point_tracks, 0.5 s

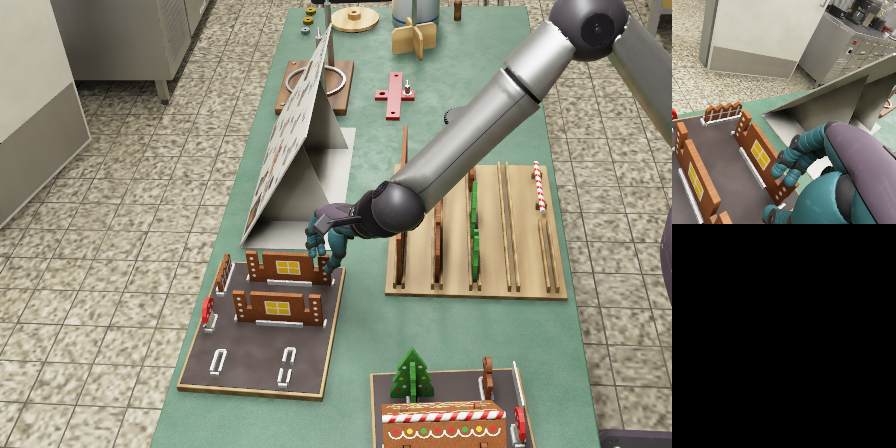R -21 57 1364, -21 74 64, -47 -65 60, 25, tips 15 27 124, 24 67 125, 6 67 125, -10 40 66, -21 39 60. Base. Camera 1058, -6 -76 -64
0: (338.0, 202.3, 1.288)
1: (328.8, 266.4, 1.350)
2: (316.3, 248.2, 1.377)
3: (0.015, 0.027, 0.124)
4: (0.024, 0.067, 0.125)
5: (0.006, 0.067, 0.125)
6: (-0.010, 0.040, 0.066)
7: (-0.021, 0.039, 0.060)
base: (0.000, 0.000, 0.000)

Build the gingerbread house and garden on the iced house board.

0: (368.7, 181.6, 1.306)
1: (367.1, 245.0, 1.372)
2: (346.0, 231.9, 1.391)
6: (-0.010, 0.040, 0.065)
